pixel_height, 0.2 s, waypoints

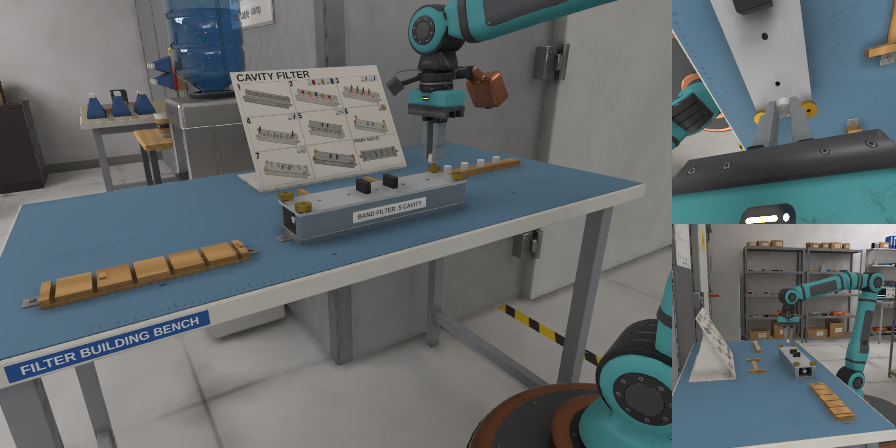R 186 188 869, 1 100 0, -47 0 88, 16. Camera 295, -1 36 93, 100 4 0

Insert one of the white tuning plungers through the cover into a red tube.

R427161092499500501484
